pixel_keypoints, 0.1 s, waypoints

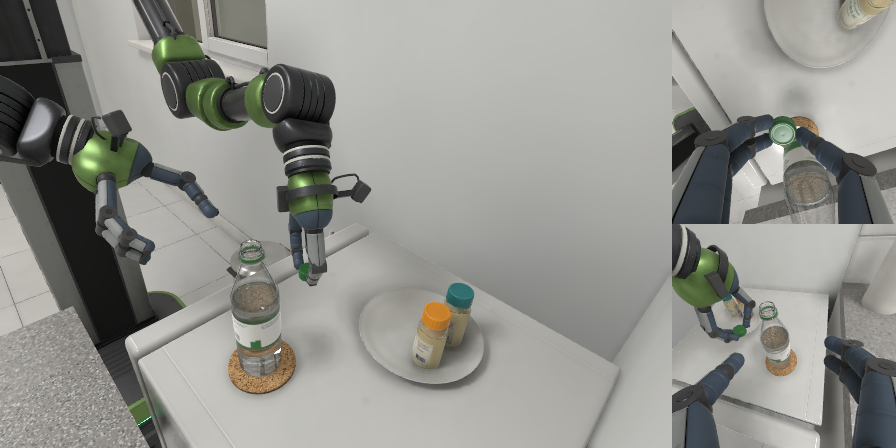R -200 3 483, 71 71 -2, -47 46 -75, 88, tips 0 -53 146, 12 52 147, -12 52 147. L -39 63 561, -4 85 53, 28 52 -81, 23, tips 0 21 145, 12 -19 146, -12 -19 146. Camera 495, 5 -84 -53

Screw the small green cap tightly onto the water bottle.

R314480588401541582345606596t500500500i500500500m500500500 L455380380458520404454501389t500486495i500511496m500511496
